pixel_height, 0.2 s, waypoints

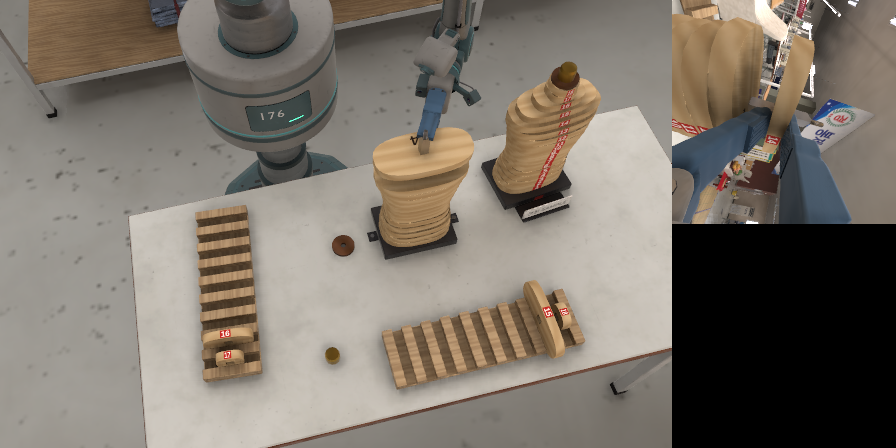R 128 975 721, -29 0 -96, 1 -100 0, 17. Base. Camera 1283, -4 88 48, 100 5 0

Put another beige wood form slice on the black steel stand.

R425134307500500500483 B500500500
